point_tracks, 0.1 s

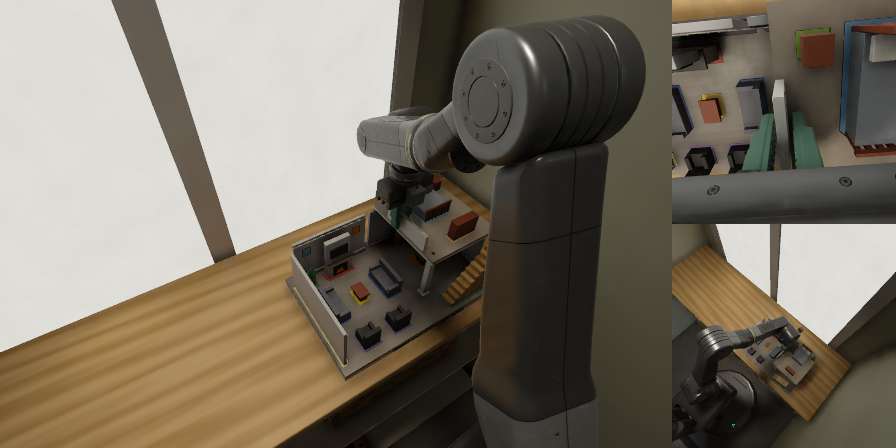R 142 -7 805, 2 72 70, 86 -37 35, 15. Base. Camera 731, -2 -71 -70
0: (405.1, 176.0, 0.721)
1: (392.7, 222.7, 0.799)
2: (405.2, 217.0, 0.811)
base: (0.000, 0.000, 0.000)

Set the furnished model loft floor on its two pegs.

0: (405.6, 171.5, 0.715)
1: (391.5, 219.7, 0.790)
2: (407.1, 212.7, 0.805)
